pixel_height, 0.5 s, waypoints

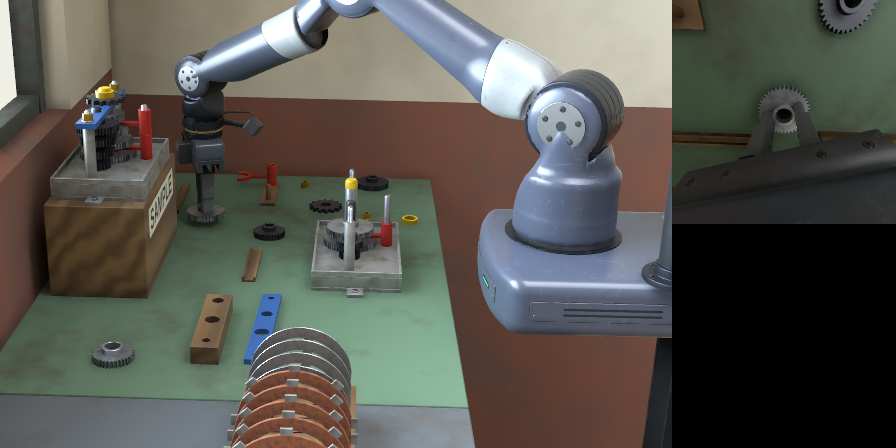R -210 634 1730, 0 100 1, 30 0 -95, 27. Camera 669, 1 36 93, 100 -2 0

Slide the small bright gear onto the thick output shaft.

R229167107500462500490
